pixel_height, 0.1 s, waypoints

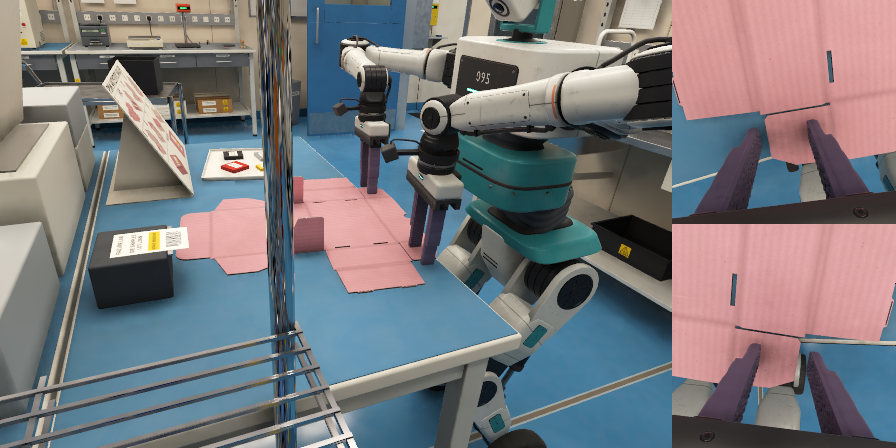R 95 417 1060, 2 100 -7, -23 7 97, 50. L 175 416 735, -2 100 6, -23 -7 97, 50. Base. Camera 431, 1 45 89, 100 -3 0

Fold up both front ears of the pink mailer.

R368186013495499499500 L418247012501500500501 B500500500
